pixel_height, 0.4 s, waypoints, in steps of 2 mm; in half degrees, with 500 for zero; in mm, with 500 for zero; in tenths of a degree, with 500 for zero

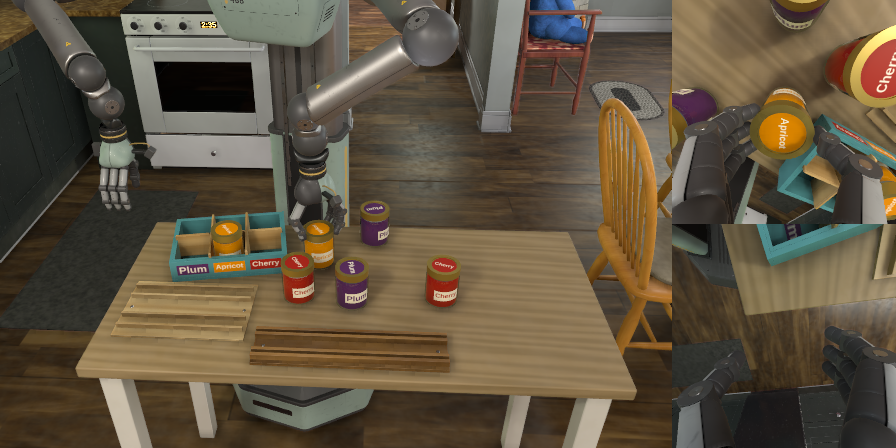R -524 766 1317, 0 100 -1, -11 -1 -99, 91, tips 0 -55 145, 23 54 146, 0 53 147, -23 54 147. L -55 795 1191, 4 100 2, -85 4 -52, 64, tips 0 39 145, 23 -35 146, 0 -43 146, -23 -36 147. Base. Camera 1703, -1 55 84, 100 2 0

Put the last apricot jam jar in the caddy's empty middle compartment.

R126192469500500500501t500500500i500500500m500500500r500500500 L316220464500500500485t500463488i500519496m500525496r500520496 B500500500
